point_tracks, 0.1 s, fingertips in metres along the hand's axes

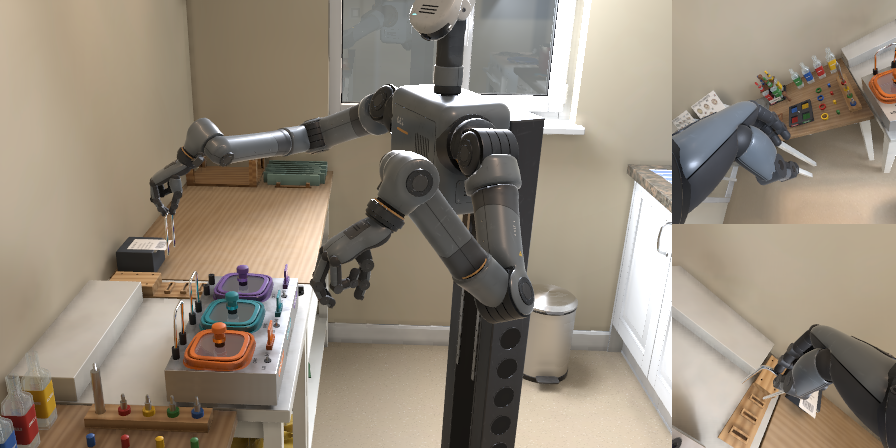R -438 -38 1841, -1 93 36, -100 -1 -2, 2, tips 17 36 124, 24 55 125, 6 54 125, -14 42 56. L 13 114 1159, -1 93 37, 94 -12 32, 36, tips 17 -20 124, 26 -73 124, 6 -73 124, -13 -40 67. Base. Camera 1767, 1 -93 -36
0: (163.1, 164.1, 1.798)
1: (170.7, 208.5, 1.842)
2: (162.4, 208.5, 1.841)
3 thumb: (0.017, 0.036, 0.124)
4 index: (0.024, 0.055, 0.125)
5 middle: (0.006, 0.054, 0.125)
6 ring: (-0.014, 0.042, 0.056)
10: (343.7, 224.4, 1.114)
11: (358.6, 289.9, 1.168)
12: (326.6, 295.0, 1.150)
13 thumb: (0.017, -0.020, 0.124)
14 index: (0.026, -0.073, 0.124)
15 middle: (0.006, -0.073, 0.124)
16 ring: (-0.013, -0.040, 0.067)
base: (0.000, 0.000, 0.000)

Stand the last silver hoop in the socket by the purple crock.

0: (176.0, 166.6, 1.767)
1: (183.5, 211.6, 1.811)
2: (175.6, 211.7, 1.810)
3 thumb: (0.018, 0.046, 0.121)
4 index: (0.023, 0.049, 0.123)
5 middle: (0.006, 0.049, 0.123)
6 ring: (-0.013, 0.042, 0.056)
10: (343.8, 224.4, 1.114)
11: (358.8, 289.9, 1.168)
12: (326.5, 295.0, 1.150)
13 thumb: (0.016, -0.021, 0.124)
15 middle: (0.006, -0.074, 0.124)
